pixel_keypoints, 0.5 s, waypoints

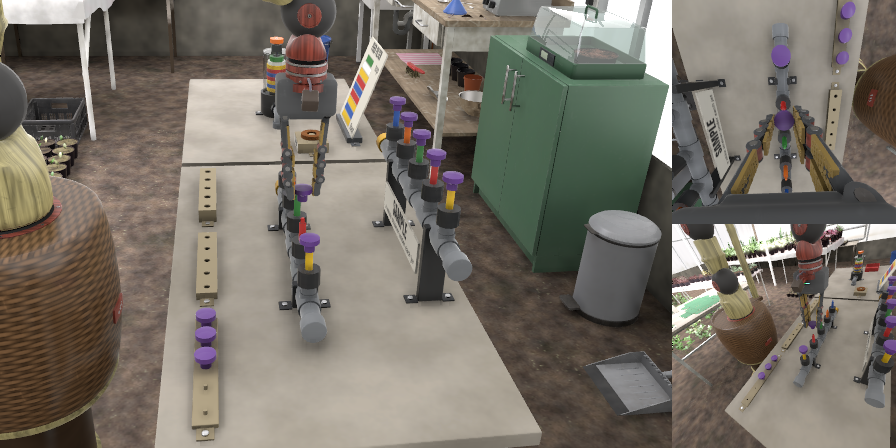R -54 -67 1191, -5 89 45, -99 3 -16, 30. Camera 697, 4 -89 -46

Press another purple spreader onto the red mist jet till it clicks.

R468352512479454511454455512
